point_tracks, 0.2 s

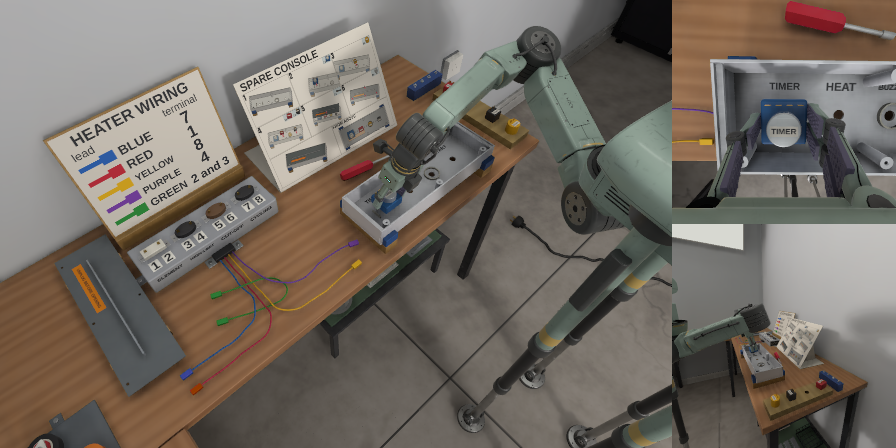R 126 -69 1120, -15 42 90, 75 -54 38, 55. Base. Camera 960, -2 -59 -81
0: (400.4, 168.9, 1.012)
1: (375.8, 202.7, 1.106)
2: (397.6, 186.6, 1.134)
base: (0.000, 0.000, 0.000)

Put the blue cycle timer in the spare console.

0: (399.9, 170.0, 1.017)
1: (377.0, 202.4, 1.113)
2: (395.6, 188.7, 1.137)
